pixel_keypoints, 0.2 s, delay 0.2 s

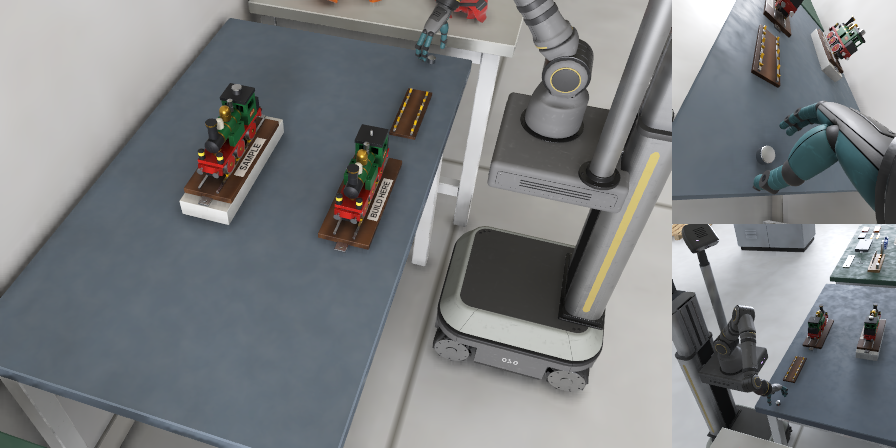R 257 -461 1809, 1 68 74, -75 49 -44, 66, tips 13 0 105, 20 79 106, 6 79 106. Base. Camera 1061, -1 -68 -74

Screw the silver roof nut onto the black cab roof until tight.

R598189508603241505586256510t500512500i500490500m500488500
